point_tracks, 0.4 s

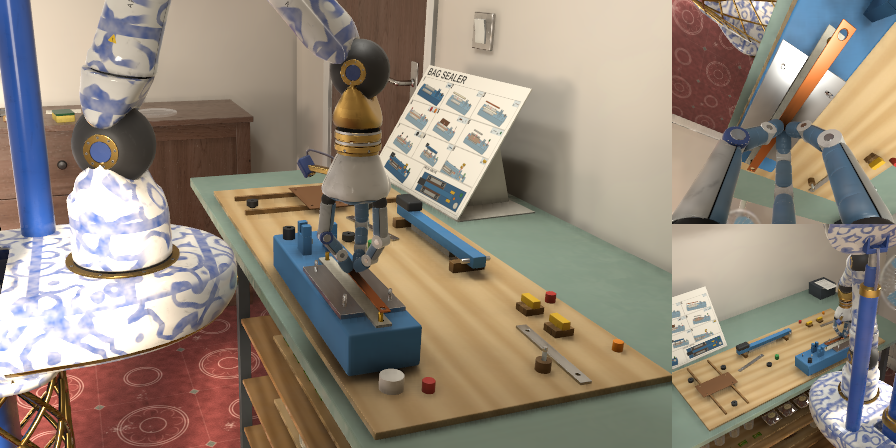R 25 49 972, -2 95 31, 95 -8 31, 2, tips 0 -9 147, 6 8 147, -7 4 144. Base. Camera 470, 2 -95 -32
0: (356.1, 172.6, 0.935)
1: (346.0, 260.9, 0.968)
2: (361.5, 259.2, 0.975)
3: (0.000, -0.009, 0.147)
4: (0.006, 0.008, 0.147)
5: (-0.007, 0.004, 0.144)
base: (0.000, 0.000, 0.000)

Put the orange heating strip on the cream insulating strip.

0: (354.3, 182.9, 0.946)
1: (346.0, 271.0, 0.975)
2: (360.1, 269.7, 0.980)
3: (0.000, -0.003, 0.144)
4: (0.001, 0.000, 0.143)
5: (-0.005, 0.003, 0.143)
